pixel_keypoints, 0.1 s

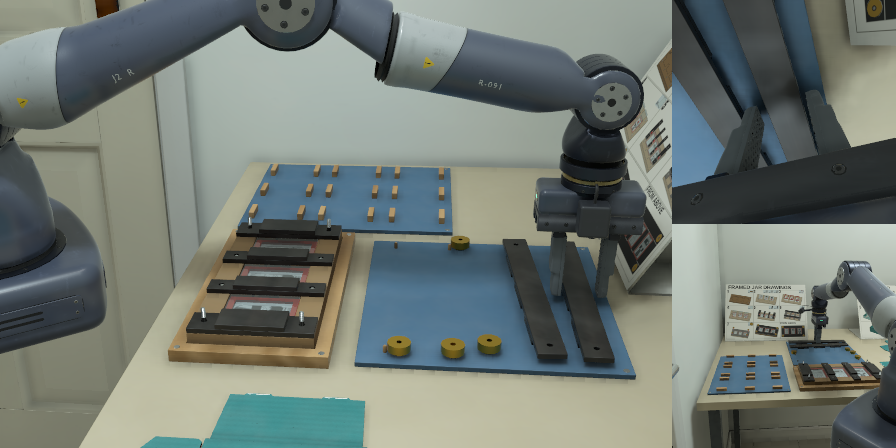R 277 68 979, 1 92 40, 99 4 -10, 40. Base. Camera 480, -2 -92 -40

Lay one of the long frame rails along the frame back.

R752449502714593502766596502 B500500500
